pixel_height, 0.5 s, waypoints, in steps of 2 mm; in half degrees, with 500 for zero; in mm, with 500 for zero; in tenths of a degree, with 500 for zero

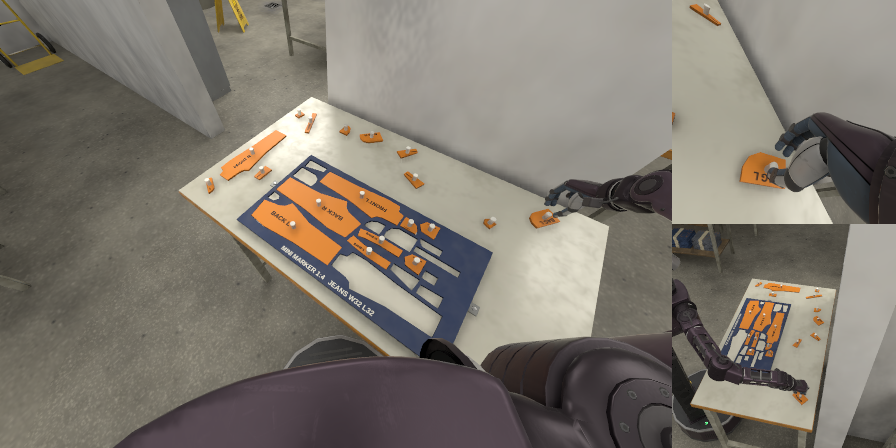R 549 489 354, -1 100 0, 10 1 100, 23, tips 13 22 104, 20 57 105, 5 57 105, -8 34 55, -18 33 50. Base. Camera 1344, 0 85 53, 100 0 0

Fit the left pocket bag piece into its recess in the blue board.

R554209422500507499501t500500500i500500500m500501500r500500500l500500500 B500500500
